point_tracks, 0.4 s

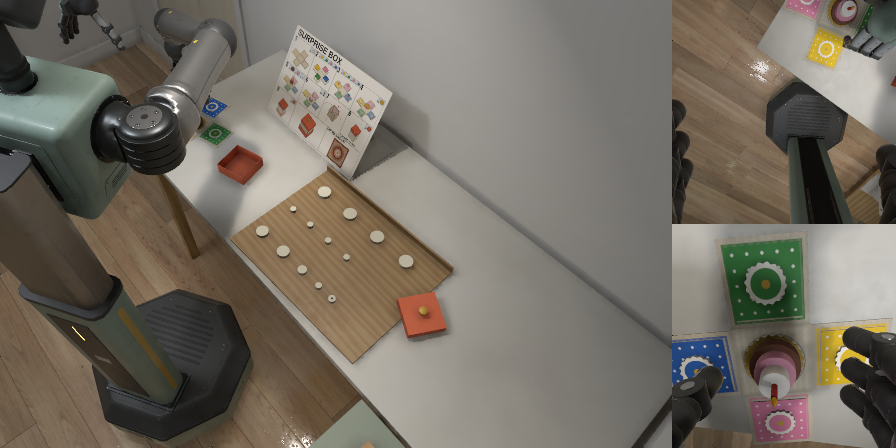R -447 -363 1669, -2 59 81, -55 67 -50, 83, tips 0 -53 145, 23 48 146, 0 48 146, -23 48 146. L -635 -486 1382, -1 58 82, 95 26 -17, 126, tips 0 76 145, 23 -74 147, 0 -74 147, -23 -74 147. Base. Camera 1252, 1 -58 -82
0: (185.8, 77.8, 1.572)
1: (204.8, 99.6, 1.694)
2: (182.7, 117.8, 1.643)
3: (0.000, -0.053, 0.145)
4: (0.023, 0.048, 0.146)
5: (0.000, 0.048, 0.146)
6: (-0.023, 0.048, 0.146)
10: (75.5, -4.5, 1.284)
11: (118.0, 43.4, 1.370)
12: (69.4, 32.6, 1.395)
13: (0.000, 0.076, 0.145)
14: (0.023, -0.074, 0.147)
15: (0.000, -0.074, 0.147)
16: (-0.023, -0.074, 0.147)
base: (0.000, 0.000, 0.000)

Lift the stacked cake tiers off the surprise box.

0: (178.7, 71.2, 1.588)
1: (197.6, 93.3, 1.710)
2: (176.4, 110.5, 1.661)
3: (0.000, -0.049, 0.145)
4: (0.023, 0.047, 0.146)
5: (0.000, 0.047, 0.146)
6: (-0.023, 0.047, 0.146)
10: (75.6, -4.5, 1.284)
11: (118.1, 43.5, 1.370)
12: (69.5, 32.6, 1.395)
